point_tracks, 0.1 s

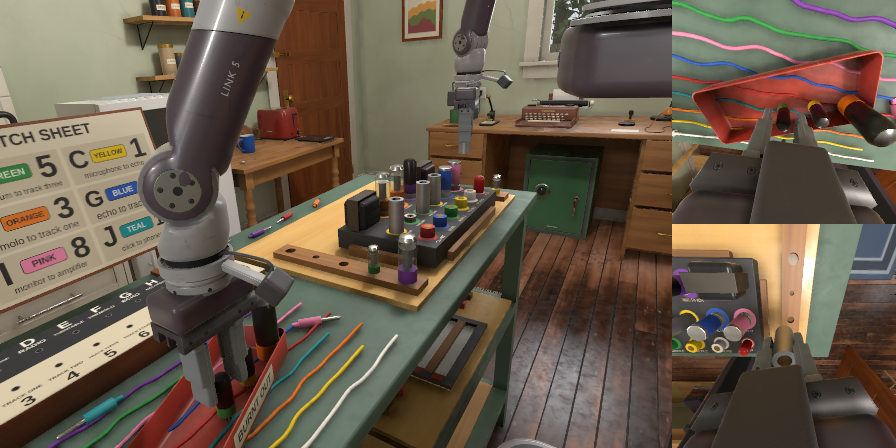R 330 -223 1080, 6 93 36, 39 -35 85, 28. L -126 169 459, 6 93 36, 57 -33 76, 33. Base. Camera 372, -6 -93 -36
0: (466.7, 86.6, 1.037)
1: (462.8, 137.4, 1.059)
2: (465.4, 134.1, 1.100)
10: (200.3, 281.2, 0.416)
11: (237.3, 364.5, 0.479)
12: (199.7, 393.9, 0.439)
base: (0.000, 0.000, 0.000)

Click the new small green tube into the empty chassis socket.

0: (466.9, 86.5, 1.037)
1: (463.7, 136.4, 1.071)
2: (464.8, 135.0, 1.088)
10: (197.6, 246.1, 0.406)
11: (235.7, 335.8, 0.469)
12: (197.2, 363.2, 0.430)
